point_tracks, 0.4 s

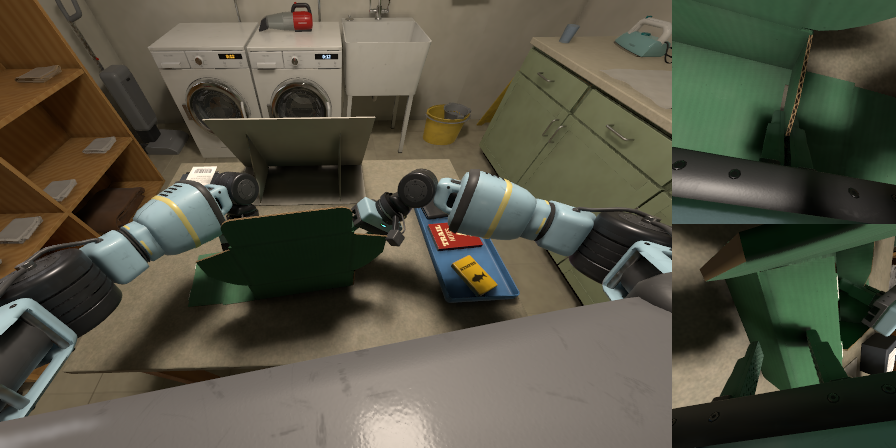R 29 44 600, -64 55 53, -75 -32 -58, 50. L -199 115 616, 8 92 38, -99 12 -10, 3. Base. Head -10 52. Camera 577, 0 -62 -78
0: (383.9, 212.4, 0.537)
1: (356.9, 244.9, 0.620)
2: (336.0, 236.9, 0.580)
10: (244.5, 224.8, 0.570)
11: (250.2, 269.8, 0.615)
12: (259.5, 268.6, 0.617)
base: (0.000, 0.000, 0.000)
head: (-0.178, 0.900)

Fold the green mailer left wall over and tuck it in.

0: (360.8, 212.7, 0.526)
1: (354.6, 245.8, 0.621)
2: (330.4, 244.5, 0.601)
10: (244.8, 226.0, 0.572)
11: (251.0, 270.7, 0.618)
12: (259.3, 269.5, 0.620)
head: (-0.176, 0.899)
